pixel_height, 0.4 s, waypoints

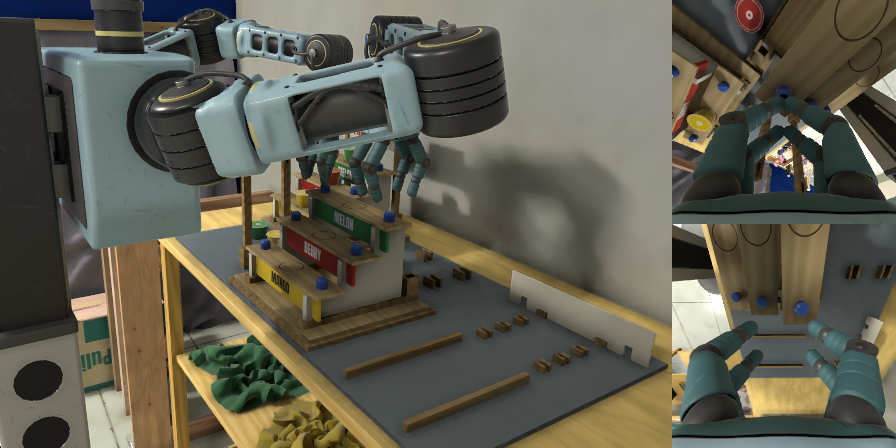R 87 238 905, 0 100 0, 84 0 54, 51, tips 19 -34 131, 19 33 132, -19 33 131, -19 -33 131. L -30 268 1113, -8 100 4, -29 1 -96, 0, tips 18 7 131, 19 -6 131, -19 -7 131, -19 7 131. Base. Camera 477, 1 31 95, 100 -3 0

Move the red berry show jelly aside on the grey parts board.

R382181223500549500508t500496500i500505500m500505500r500495500 L294132276497500493530t500515500i500483500m500484500r500516500 B500500500
